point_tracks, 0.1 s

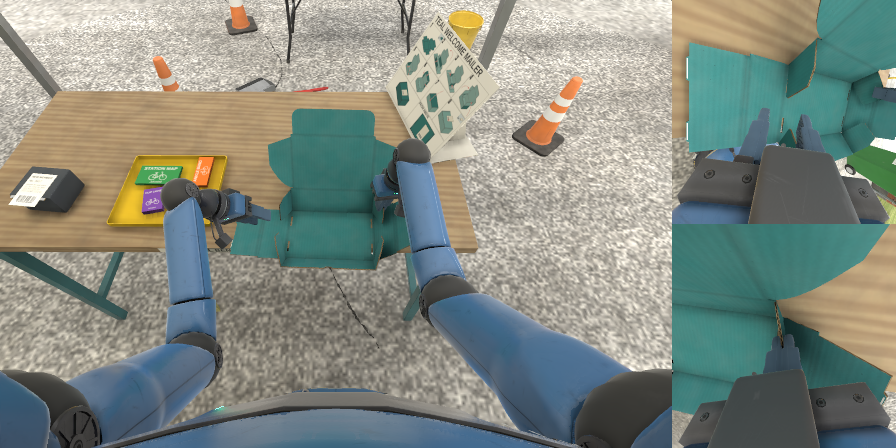R 124 -53 907, -17 42 89, 96 -13 25, 2. L -199 -18 856, 52 17 84, 85 -22 -49, 36. Base. Head 0 57. Camera 1609, 0 -54 -84
0: (394.6, 180.6, 0.800)
1: (376.3, 204.3, 0.904)
2: (383.7, 203.4, 0.909)
10: (221.3, 206.3, 0.756)
11: (266.7, 213.5, 0.842)
12: (250.9, 218.4, 0.869)
base: (0.000, 0.000, 0.000)
head: (-0.001, 1.002)

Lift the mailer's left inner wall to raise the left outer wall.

0: (394.6, 180.9, 0.800)
1: (376.6, 204.4, 0.904)
2: (383.4, 203.5, 0.909)
10: (204.0, 239.0, 0.761)
11: (253.5, 229.4, 0.835)
12: (242.2, 237.2, 0.870)
